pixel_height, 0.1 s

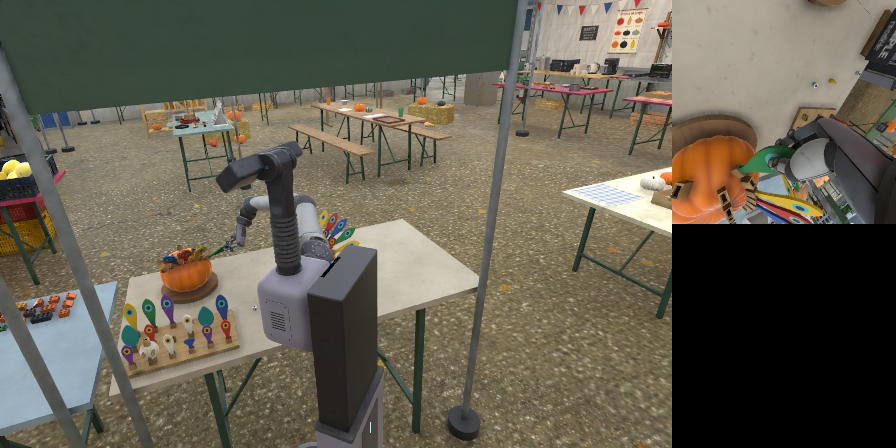R -479 749 1387, -87 48 -5, 40 66 -64, 0, tips 13 32 104, 20 44 105, 2 43 105, -8 36 47. Base. Camera 936, -2 43 90, 100 5 0

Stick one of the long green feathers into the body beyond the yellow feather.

R226246187500500500501t500498500i500501500m503502500r500500500 B500500500
